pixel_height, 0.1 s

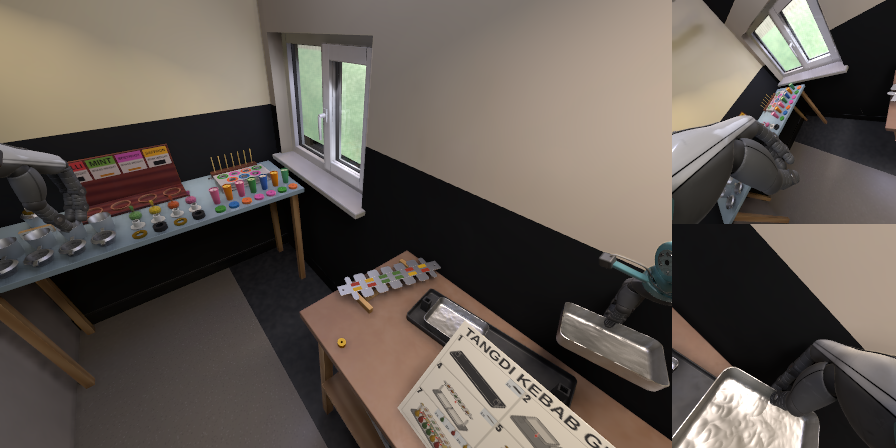R 582 499 337, -17 98 -14, 76 22 61, 0, tips 15 38 124, 21 50 125, 4 54 125. L -415 241 342, 0 100 0, 10 0 -100, 10, tips 15 -35 125, 21 -59 125, 4 -59 125. Base. Head -6 36. Camera 744, 0 59 81, 100 0 0

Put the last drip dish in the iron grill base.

R589323208500503499500t502511496i500498499m500499499 L069218503500500500501t500500500i500500500
